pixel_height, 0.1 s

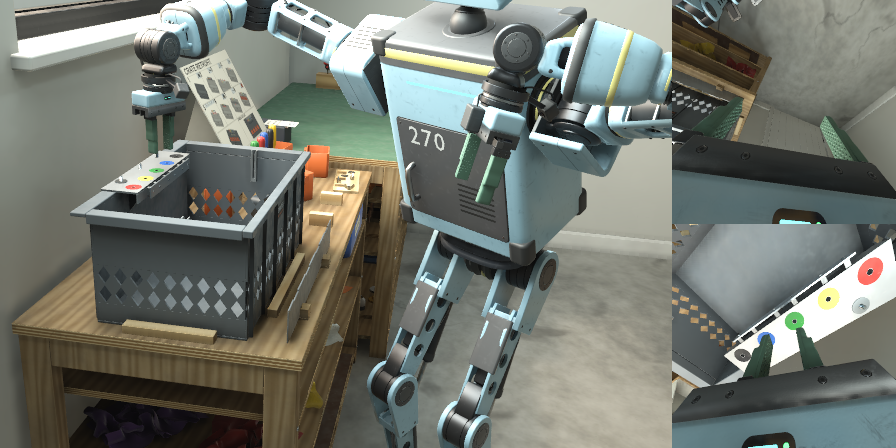R -355 413 1499, 0 100 0, -52 0 -85, 34. L 227 320 1041, -21 98 -2, 9 0 -100, 110. Base. Camera 703, 2 36 93, 100 -5 0

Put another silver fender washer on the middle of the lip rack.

R177141288501505500500 L473182383 B500500500
